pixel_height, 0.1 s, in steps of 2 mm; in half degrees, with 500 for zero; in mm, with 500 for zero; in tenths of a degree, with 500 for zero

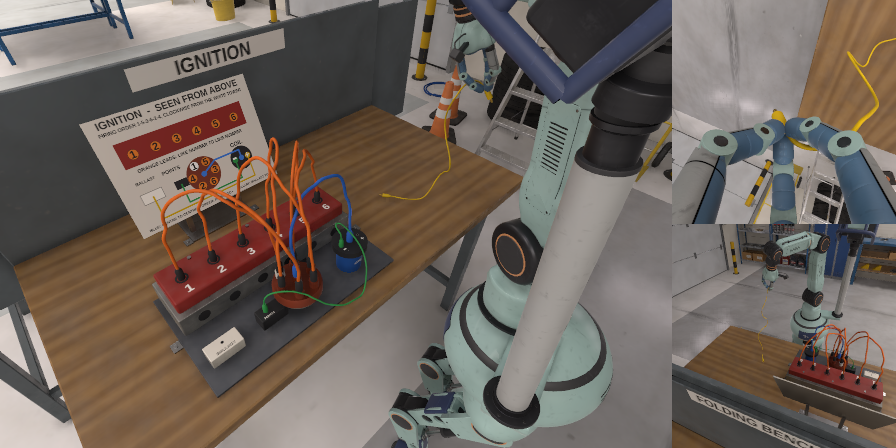R 334 351 815, 42 90 -5, -34 21 92, 2, tips 0 -8 147, 8 5 148, -8 4 147. Base. Camera 1621, 0 69 72, 100 -1 0

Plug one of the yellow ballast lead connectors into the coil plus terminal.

R465103614504499506498t500506497i491495494m508496495 B500500500
